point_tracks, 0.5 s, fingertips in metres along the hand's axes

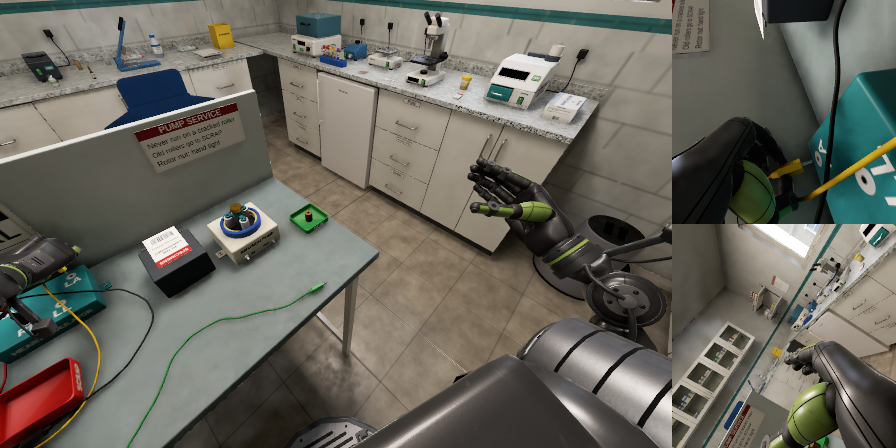R 232 -63 411, -91 -40 14, 39 -68 62, 96, tips 15 -12 123, 21 106 124, 4 106 125, -13 107 122, -28 104 102. L -641 88 582, -71 14 69, -45 66 -60, 2, tips 17 -34 107, 19 -57 108, 7 -44 65, -10 -42 57, -22 -41 52. Base. Camera 555, 0 -70 -71
0: (556.3, 212.9, 0.393)
1: (477.7, 206.9, 0.375)
2: (480.7, 164.7, 0.447)
3 thumb: (0.015, -0.012, 0.123)
4 index: (0.021, 0.106, 0.124)
5 middle: (0.004, 0.106, 0.125)
6 ring: (-0.013, 0.107, 0.122)
7 little: (-0.028, 0.104, 0.102)
10: (51.0, 259.6, 0.500)
11: (48.4, 265.3, 0.576)
12: (59.0, 258.1, 0.589)
13 thumb: (0.017, -0.034, 0.107)
14 index: (0.019, -0.057, 0.108)
15 middle: (0.007, -0.044, 0.065)
16 ring: (-0.010, -0.042, 0.057)
17 little: (-0.022, -0.041, 0.052)
base: (0.000, 0.000, 0.000)

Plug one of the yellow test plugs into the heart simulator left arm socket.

10: (55.7, 264.0, 0.506)
11: (53.2, 268.6, 0.582)
12: (62.6, 261.9, 0.594)
13 thumb: (0.018, -0.038, 0.104)
14 index: (0.020, -0.053, 0.106)
16 ring: (-0.010, -0.043, 0.056)
17 little: (-0.022, -0.042, 0.051)
